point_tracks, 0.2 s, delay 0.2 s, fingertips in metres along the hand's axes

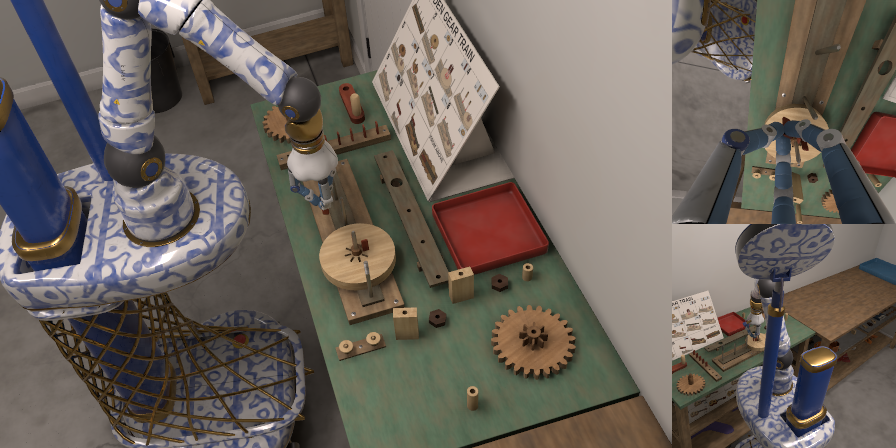R -29 -48 1515, 13 64 76, 99 -3 -14, 2, tips 0 -9 146, 9 4 147, -8 4 147. Base. Camera 2092, -13 -65 -75
0: (310.1, 153.9, 1.424)
1: (314.1, 198.3, 1.517)
2: (325.5, 197.9, 1.513)
3 thumb: (0.000, -0.009, 0.146)
4 index: (0.009, 0.004, 0.147)
5 middle: (-0.008, 0.004, 0.147)
base: (0.000, 0.000, 0.000)

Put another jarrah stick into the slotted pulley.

0: (330.7, 188.4, 1.401)
1: (334.4, 232.9, 1.491)
2: (344.6, 230.1, 1.492)
3 thumb: (0.000, -0.008, 0.146)
4 index: (0.005, 0.003, 0.145)
5 middle: (-0.005, 0.003, 0.145)
